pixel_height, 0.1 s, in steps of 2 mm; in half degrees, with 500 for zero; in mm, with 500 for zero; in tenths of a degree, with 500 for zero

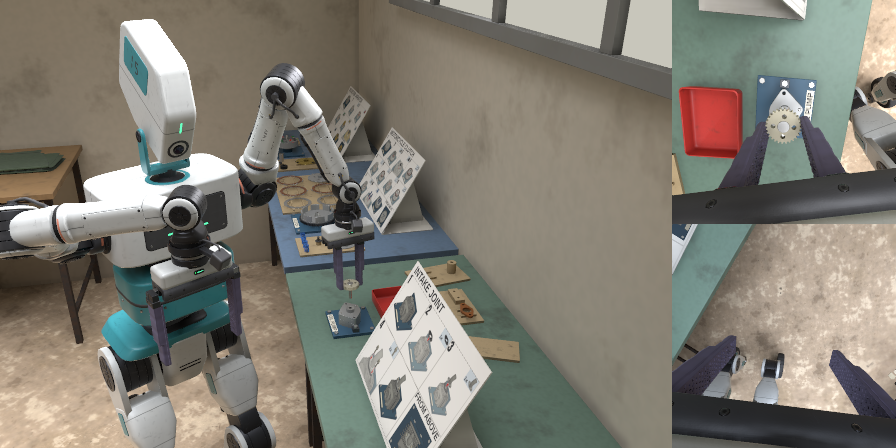R -249 648 920, 0 100 0, -78 0 -63, 128. L 22 826 1431, 2 100 -3, -91 1 -41, 44. Base. Camera 1756, -1 42 91, 100 2 0

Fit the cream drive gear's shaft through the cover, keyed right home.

R201340554 L349282463499500499490 B500500500
